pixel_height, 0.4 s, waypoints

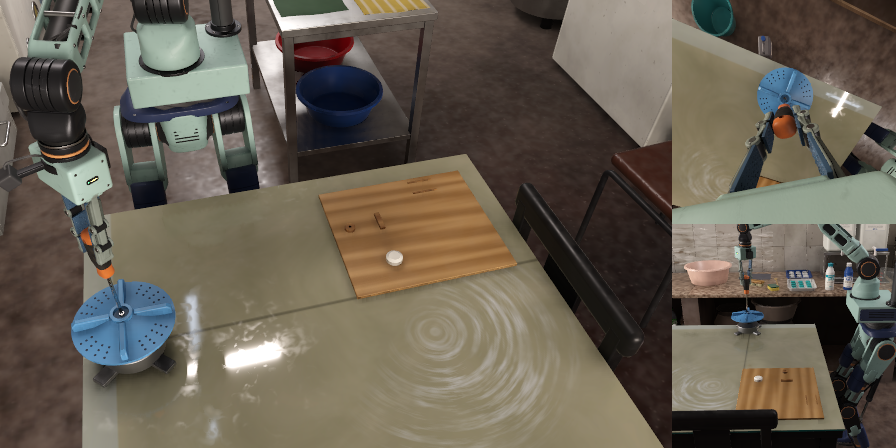R -365 717 663, -3 100 -5, -79 0 61, 31. Base. Camera 1009, 1 71 71, 100 -2 0

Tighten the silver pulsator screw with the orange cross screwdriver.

R093243292500397500469 B500500500
